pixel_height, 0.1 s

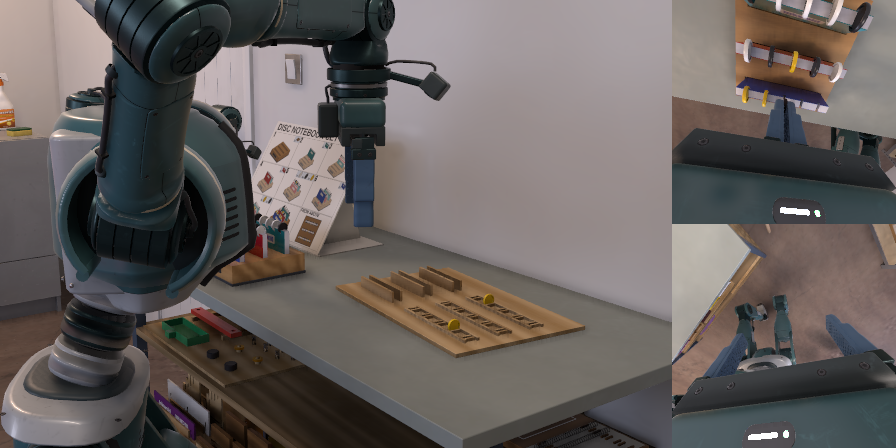R 25 208 966, 0 100 0, 6 0 -100, 110. L -236 420 1811, -1 100 1, 56 1 -83, 3. Base. Camera 546, 0 23 97, 100 0 0

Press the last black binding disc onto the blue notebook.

R358203338 L225219123500500500497 B500500500
